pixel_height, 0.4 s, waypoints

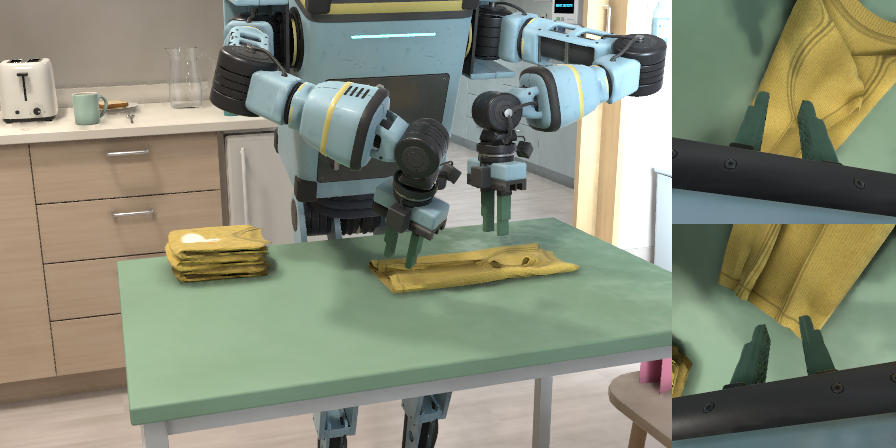R 96 409 1312, -13 91 39, 80 33 -51, 30. L 279 408 1462, 1 100 -5, 47 -5 -88, 30. Base. Camera 469, -1 26 97, 100 2 0

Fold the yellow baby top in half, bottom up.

R401255058497468487500 L457222072487448501500 B500500500
